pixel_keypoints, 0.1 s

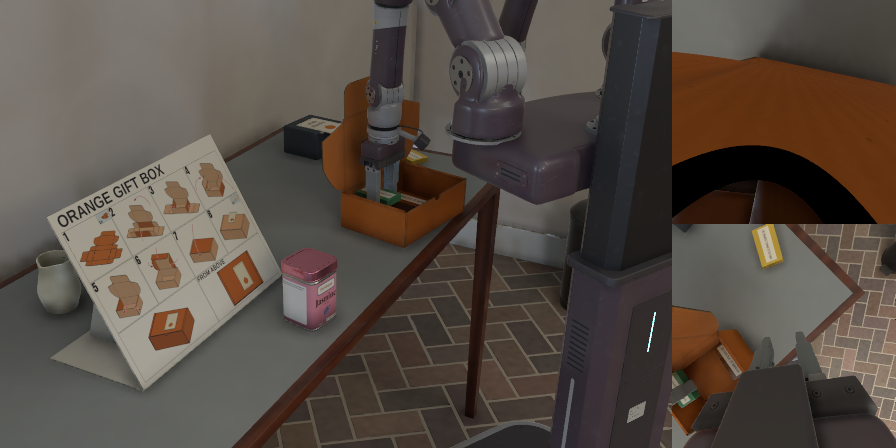R 315 -233 1990, -23 68 70, 89 -14 44, 34. L 98 -65 1831, 0 90 43, 62 -33 71, 51. Base. Camera 1579, 0 -90 -43

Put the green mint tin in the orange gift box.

R652288500 L545399509552469508535484510 B500500500
